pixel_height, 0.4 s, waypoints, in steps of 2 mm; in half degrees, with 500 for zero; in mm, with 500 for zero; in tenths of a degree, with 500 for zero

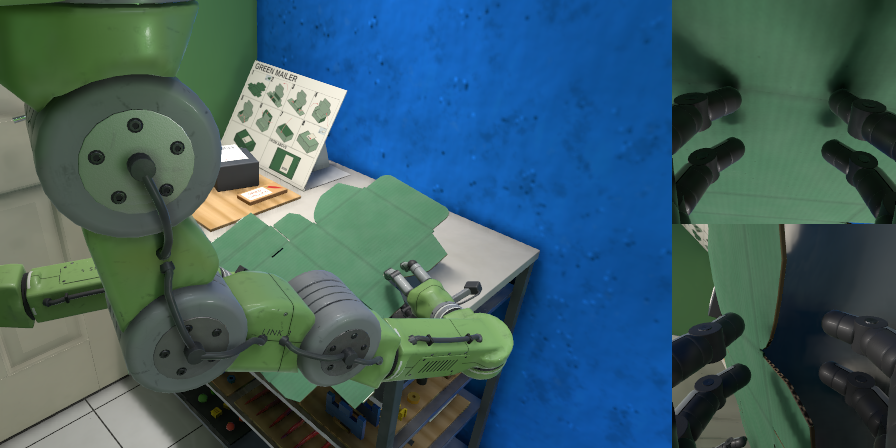R 165 578 803, -32 25 91, 46 88 -8, 46, tips 18 -31 147, 18 31 147, -18 31 147, -18 -31 146. L -91 644 787, 48 72 50, -72 0 69, 52, tips 19 34 146, 18 -34 146, -18 -34 147, -18 34 147. Base. Camera 1459, 3 49 87, 100 -6 0

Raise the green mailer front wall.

R384271442506495503501i500500500m500500500r500499500 L267310408500500500501t500499501i500499501m500500500r500501500 B500499500
